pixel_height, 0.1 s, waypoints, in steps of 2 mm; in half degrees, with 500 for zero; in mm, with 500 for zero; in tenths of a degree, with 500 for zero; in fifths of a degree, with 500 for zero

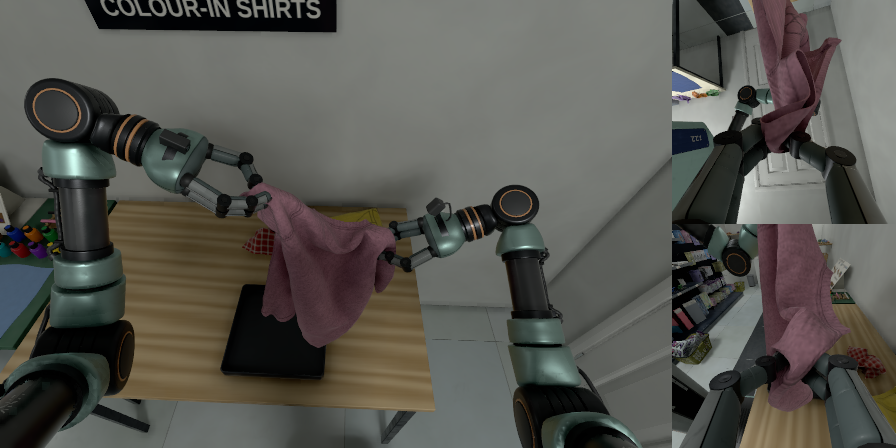R 85 485 350, -92 39 -11, -11 2 99, 0, tips 0 -3 141, 12 7 145, -12 7 144. L -104 307 320, 88 45 -13, 24 -19 95, 0, tips 0 2 141, 12 -5 145, -12 -6 145. Base. Head 0 49. Camera 1703, 0 75 66, 100 0 0

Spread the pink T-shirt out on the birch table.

R394247624501506494500t500516491i500483492m500486493 L256198693495494505500t500484490i500516491m500516491 B500500500 E500503
